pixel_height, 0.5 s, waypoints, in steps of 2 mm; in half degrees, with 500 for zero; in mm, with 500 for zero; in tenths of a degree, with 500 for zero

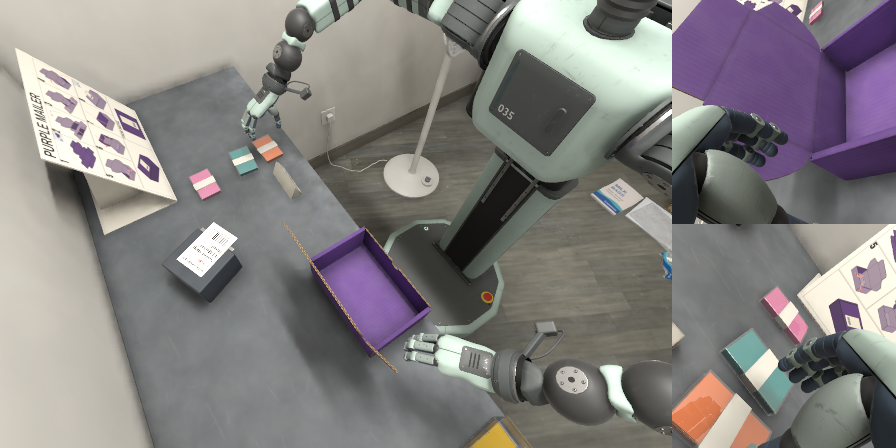R -194 645 678, -3 100 -3, -82 -4 -58, 69, tips 12 -2 104, 18 80 105, 3 80 105, -10 80 102. L 168 576 84, -19 98 8, 91 20 -37, 75, tips 12 5 104, 18 -83 105, 3 -83 105, -11 -83 102. Base. Camera 1510, 0 86 50, 100 0 0

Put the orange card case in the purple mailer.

R265131428500500500501t500501500i500500500m500500500r500500500 L435354467500500500499t500500500i500501500m500500500r500501500 B500501500
